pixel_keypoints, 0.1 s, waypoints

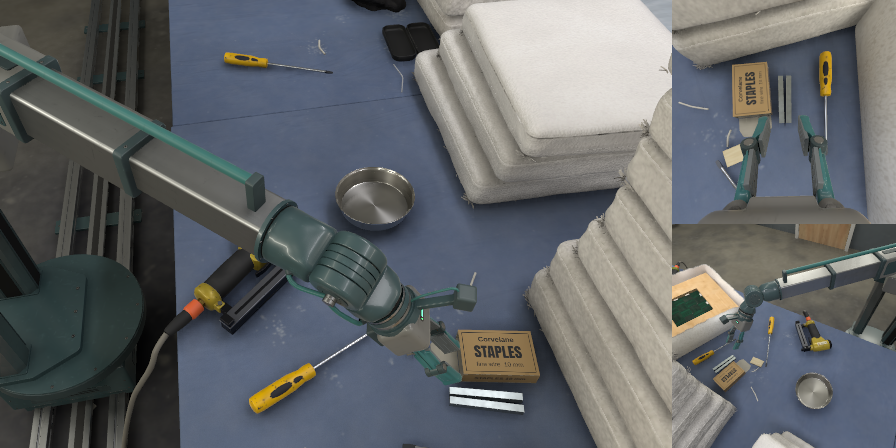R 153 185 799, 61 58 54, -9 73 -67, 36. Camera 834, 0 -66 -75

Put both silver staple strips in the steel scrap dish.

R576652517621688515623742516
